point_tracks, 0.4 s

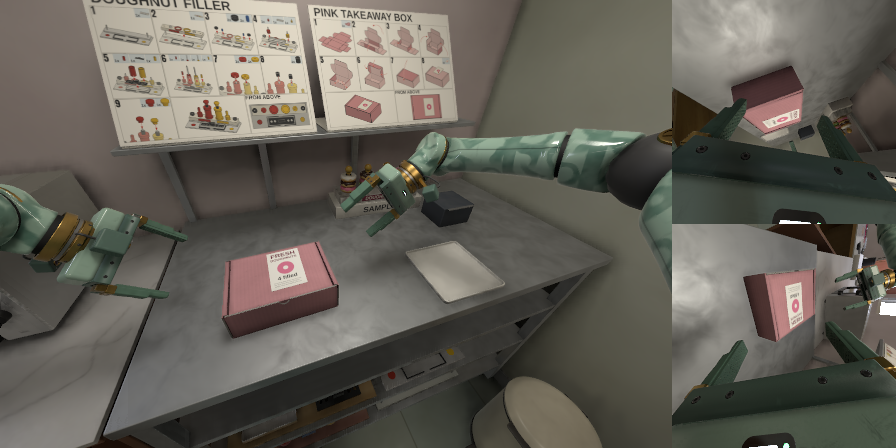R 55 -10 503, -75 65 14, -54 -46 -70, 110. L -311 75 419, 52 40 75, -1 -88 48, 100. Base. Head -18 35. Camera 453, 0 -82 -57
0: (401.8, 182.2, 0.486)
1: (371.8, 231.0, 0.549)
2: (345.0, 203.1, 0.457)
10: (80.3, 241.3, 0.329)
11: (179.0, 234.2, 0.447)
12: (157.0, 296.2, 0.390)
base: (0.000, 0.000, 0.000)
head: (-0.315, 0.612)

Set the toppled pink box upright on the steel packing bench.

done
